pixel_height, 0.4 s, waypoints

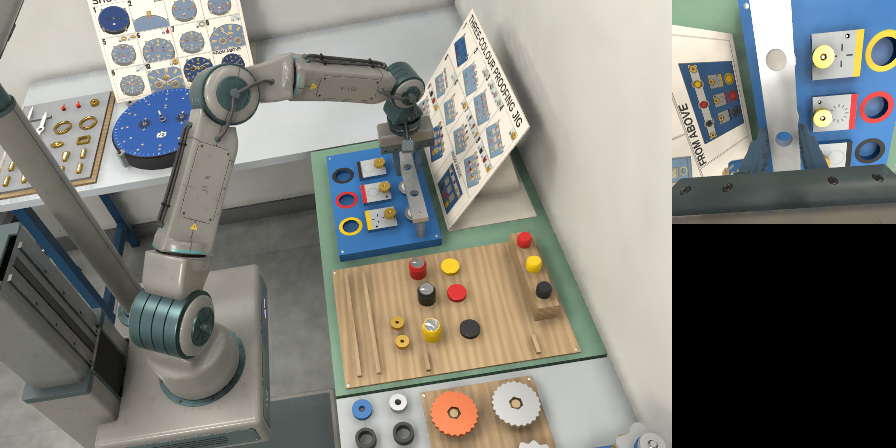R 22 950 961, -1 100 1, -99 -1 -10, 32. Base. Camera 1037, -11 75 65, 99 14 0

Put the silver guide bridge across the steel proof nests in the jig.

R407167086500500500490 B500500500
